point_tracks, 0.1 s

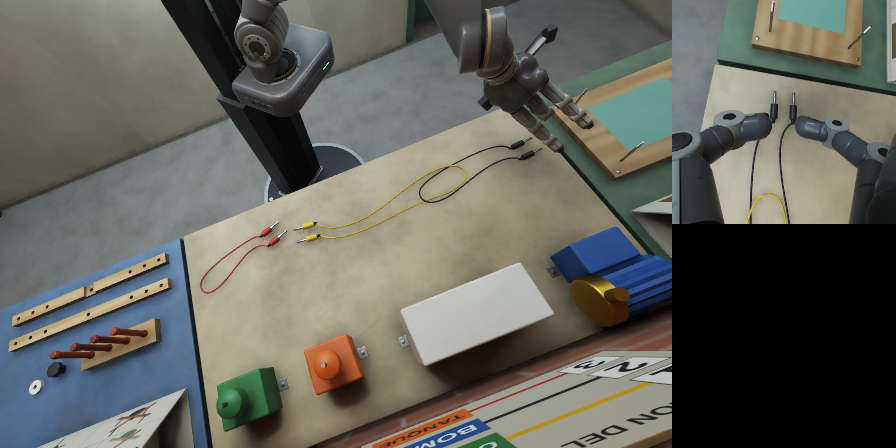R 441 -271 684, 73 11 67, 38 75 -54, 21, tips 0 -24 158, 30 122 159, 0 21 160, -30 122 159. Base. Camera 761, -16 -39 -91
0: (510.6, 81.5, 0.604)
1: (522.0, 99.2, 0.695)
2: (535.1, 109.0, 0.673)
3: (0.000, -0.024, 0.158)
4: (0.030, 0.122, 0.159)
5: (0.000, 0.021, 0.160)
6: (-0.030, 0.122, 0.159)
base: (0.000, 0.000, 0.000)

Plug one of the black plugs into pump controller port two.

0: (507.2, 89.1, 0.621)
1: (518.8, 105.3, 0.713)
2: (531.5, 115.1, 0.691)
3: (0.000, -0.024, 0.157)
4: (0.030, 0.126, 0.155)
6: (-0.030, 0.126, 0.155)
